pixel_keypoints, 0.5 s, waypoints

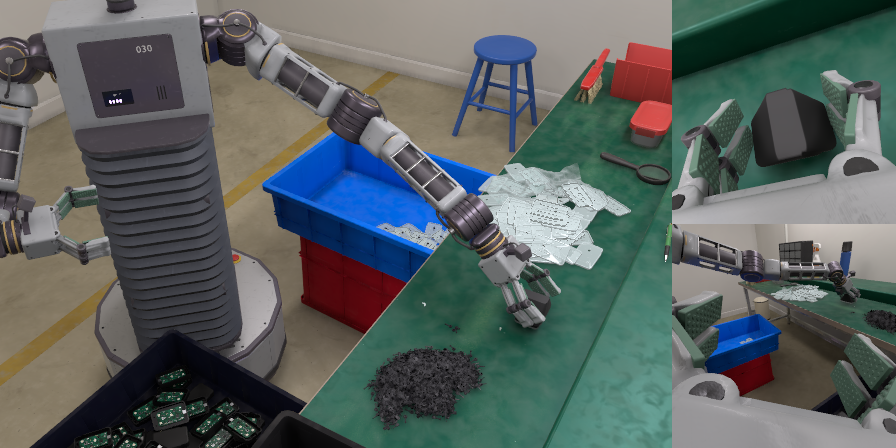R -450 -9 1328, 92 -21 34, 36 80 -49, 112. L 411 164 1384, 64 77 8, -55 52 -65, 79. Camera 1023, -3 -79 -61

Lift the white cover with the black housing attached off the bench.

R213509509273452505284533505 L646502485661596486680568485
